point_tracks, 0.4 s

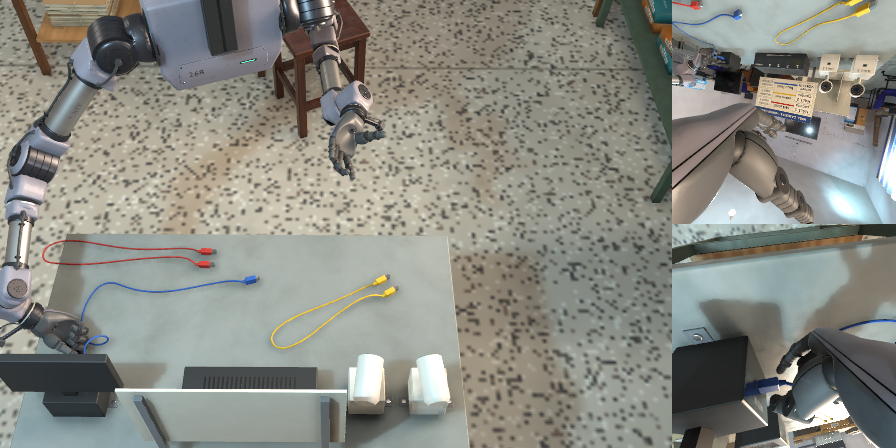R -584 311 1693, 79 57 -22, 14 17 97, 16, tips 14 25 124, 22 69 125, 5 44 68, -12 42 60, -27 39 55. L 67 -161 1686, 39 34 -85, 65 -76 0, 96, tips 15 12 123, 26 -105 124, 5 -106 125, -16 -106 122, -40 -102 103. Base. Camera 1605, 1 -59 -81
0: (46.0, 326.1, 1.720)
1: (78.7, 357.5, 1.676)
2: (86.2, 357.4, 1.711)
3: (0.014, 0.025, 0.124)
4: (0.022, 0.069, 0.125)
5: (0.005, 0.044, 0.068)
6: (-0.012, 0.042, 0.060)
7: (-0.027, 0.039, 0.055)
10: (343.1, 140.5, 1.788)
11: (380.4, 133.8, 1.686)
12: (347.9, 172.3, 1.686)
13: (0.015, 0.012, 0.123)
14: (0.026, -0.105, 0.124)
15: (0.005, -0.106, 0.125)
16: (-0.016, -0.106, 0.122)
17: (-0.040, -0.102, 0.103)
base: (0.000, 0.000, 0.000)

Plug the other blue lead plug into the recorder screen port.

0: (41.9, 316.1, 1.734)
1: (73.8, 346.6, 1.688)
2: (81.0, 347.4, 1.722)
3: (0.015, 0.025, 0.124)
4: (0.022, 0.068, 0.125)
5: (0.005, 0.043, 0.073)
6: (-0.012, 0.040, 0.066)
7: (-0.027, 0.038, 0.059)
10: (343.0, 140.6, 1.789)
11: (380.3, 133.9, 1.686)
12: (347.8, 172.4, 1.686)
